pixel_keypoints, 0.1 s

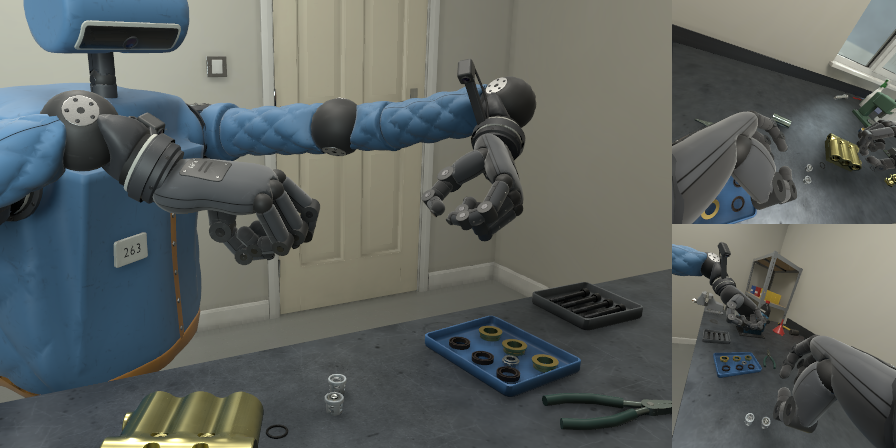R -52 31 624, 42 78 45, 89 -27 -37, 4, tips 17 31 107, 25 61 109, 6 44 75, -13 40 67. L 121 -3 712, -77 63 -12, -47 -42 78, 11, tips 17 -27 107, 26 -65 109, 6 -43 75, -13 -40 67. Camera 365, 0 -96 -27

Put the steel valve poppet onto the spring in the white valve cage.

done
